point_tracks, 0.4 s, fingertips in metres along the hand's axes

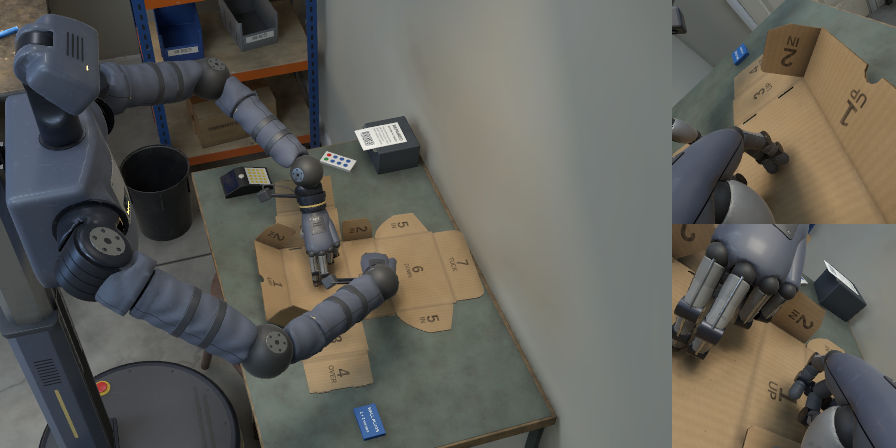R 74 140 1952, 1 56 83, 0 -83 56, 29, tips 16 16 107, 16 77 108, 6 43 74, -10 40 66, -21 39 60. L -48 95 1987, 2 68 73, -26 -71 66, 78, tips 16 2 124, 24 -93 125, 7 -91 124, -10 -41 64, -22 -39 58. Base. Camera 1543, 0 -68 -74
0: (369.8, 257.3, 1.853)
1: (368.7, 295.6, 1.938)
2: (368.2, 276.5, 1.966)
3 thumb: (0.016, 0.016, 0.107)
4 index: (0.016, 0.077, 0.108)
5 middle: (0.006, 0.043, 0.074)
6 ring: (-0.010, 0.040, 0.066)
7 little: (-0.021, 0.039, 0.060)
10: (311.9, 229.1, 1.899)
11: (308.5, 249.1, 2.020)
12: (319.2, 281.1, 1.955)
13 thumb: (0.016, 0.002, 0.124)
14 index: (0.024, -0.093, 0.125)
15 middle: (0.007, -0.091, 0.124)
16 ring: (-0.010, -0.041, 0.064)
17 little: (-0.022, -0.039, 0.058)
base: (0.000, 0.000, 0.000)

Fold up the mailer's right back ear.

0: (374.4, 257.0, 1.790)
1: (373.0, 296.7, 1.875)
2: (372.3, 276.9, 1.903)
3 thumb: (0.017, 0.016, 0.107)
5 middle: (0.006, 0.043, 0.075)
10: (311.8, 232.1, 1.909)
11: (308.1, 251.9, 2.029)
12: (318.3, 283.3, 1.966)
13 thumb: (0.015, -0.002, 0.125)
14 index: (0.023, -0.092, 0.126)
15 middle: (0.007, -0.092, 0.125)
17 little: (-0.021, -0.039, 0.058)
